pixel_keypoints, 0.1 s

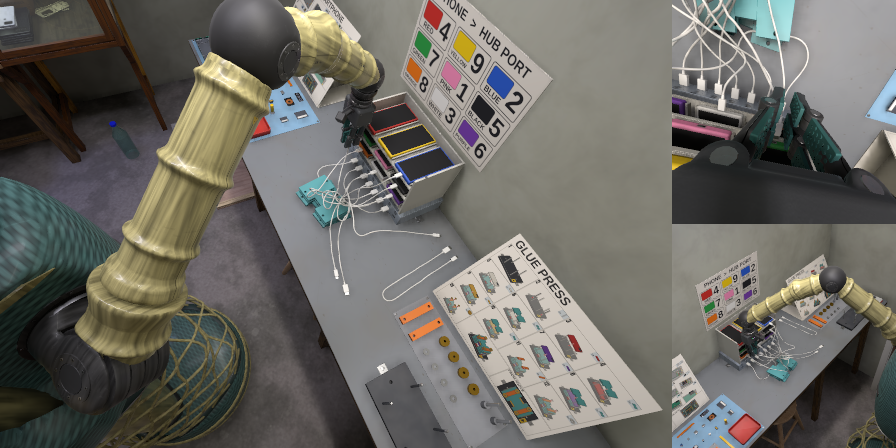R 46 -267 1054, -15 50 85, -44 -81 39, 11. Base. Camera 943, 10 -48 -87

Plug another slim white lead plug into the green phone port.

R521327500515375502512369498 B500500500
